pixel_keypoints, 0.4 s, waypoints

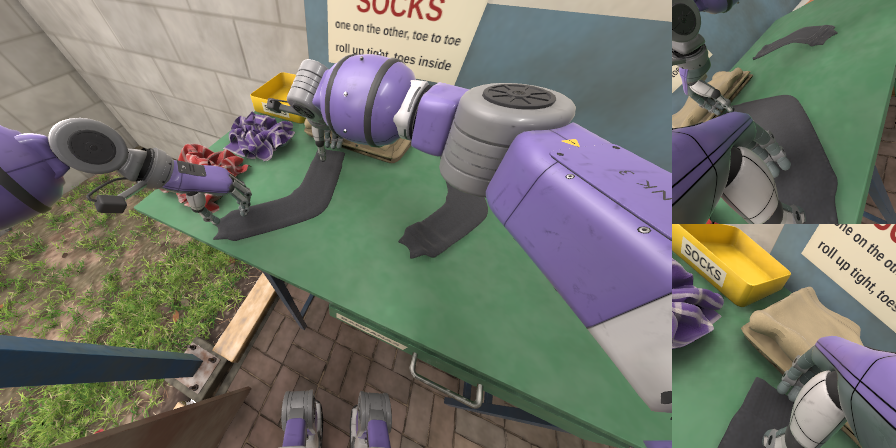R -26 -200 602, 0 57 82, 28 -79 55, 41, tips 15 19 124, 21 75 126, 4 75 125, -12 76 122. L -228 -21 478, 0 57 82, -89 37 -26, 42, tips 15 -18 125, 21 -75 125, 4 -75 125, -12 -76 121. Base. Head 0 55. Camera 1235, 0 -57 -82

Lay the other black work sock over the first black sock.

R488334532486409524493386529t500499500i500500500m500500500r500500500 L370432540383499535408485530t500500500i500500500m500500500r500500500 B500500500
